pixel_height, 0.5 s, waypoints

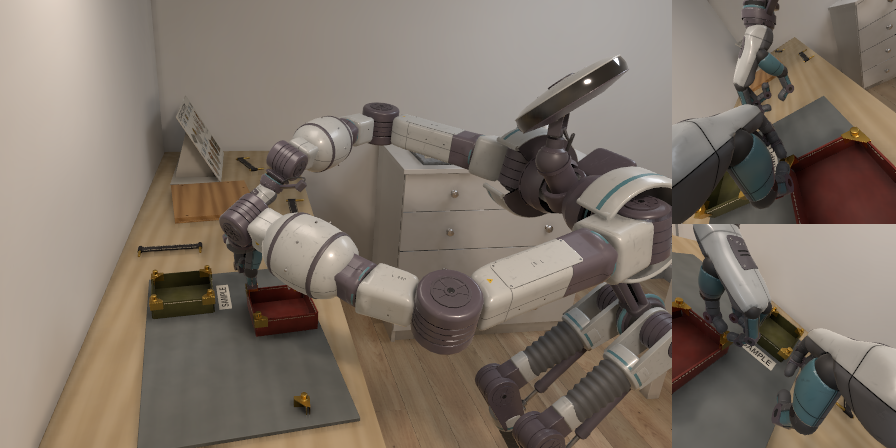R -206 653 1363, 1 100 -1, -91 0 -42, 13, tips 24 35 133, 26 82 135, 9 54 92. L -188 672 1217, 1 100 4, 34 4 -94, 0, tips 24 -42 134, 27 -69 136, 9 -55 83. Base. Camera 744, 1 39 92, 100 -3 0

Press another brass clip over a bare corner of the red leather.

R249248091t500500500i500500500m500500500 L248285064501495495500t500496498i501505497m500500500 B500500500
